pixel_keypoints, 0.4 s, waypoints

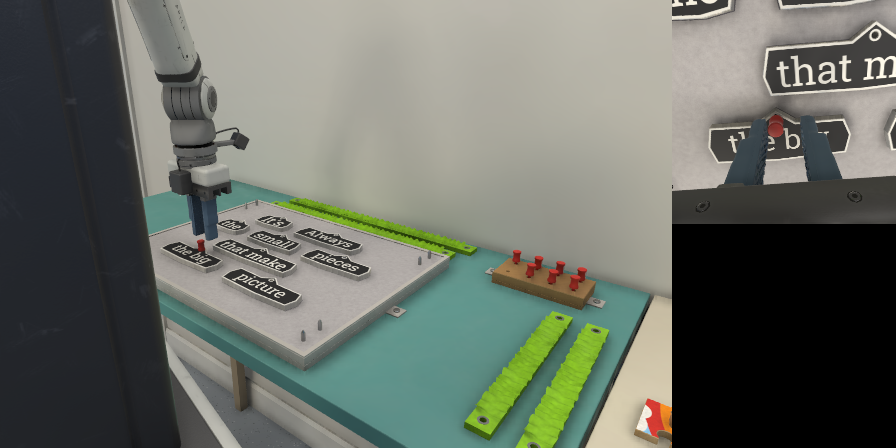R -229 11 850, 1 93 36, 77 23 -60, 26. Base. Camera 1183, 0 -93 -36

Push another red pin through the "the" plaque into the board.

R457407465450505467470515466 B500500500
